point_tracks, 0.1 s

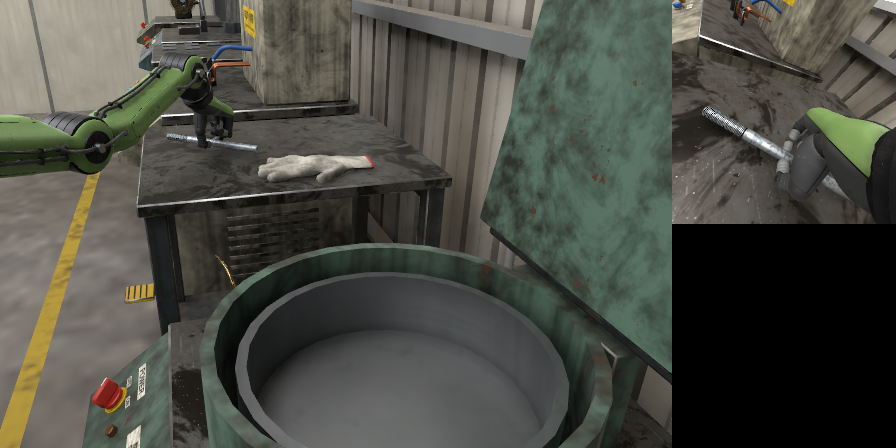R -279 -174 1286, -5 88 46, 44 -40 81, 3, tips 18 33 106, 19 58 108, 6 45 63, -10 43 56. Camera 486, 1 -91 -42
0: (209.6, 94.6, 1.231)
1: (209.3, 148.3, 1.277)
2: (215.6, 145.3, 1.296)
3: (0.018, 0.033, 0.106)
4: (0.019, 0.058, 0.108)
5: (0.006, 0.045, 0.063)
6: (-0.010, 0.043, 0.056)

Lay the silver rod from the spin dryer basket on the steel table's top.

0: (209.8, 96.1, 1.232)
1: (209.9, 149.4, 1.280)
2: (215.3, 146.8, 1.296)
3: (0.021, 0.046, 0.099)
4: (0.021, 0.043, 0.097)
